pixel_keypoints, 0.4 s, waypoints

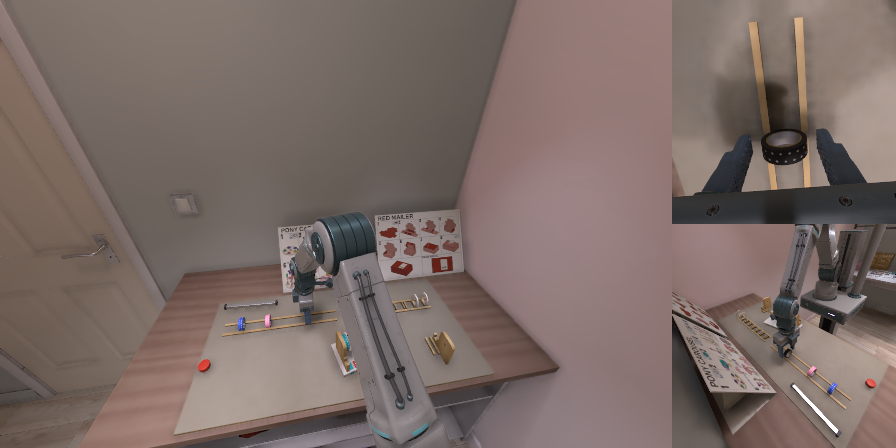R -104 326 825, 0 87 50, 16 49 -86, 60. Base. Camera 739, 0 -87 -50

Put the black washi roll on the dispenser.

R469598506470621505472647506 B500500500
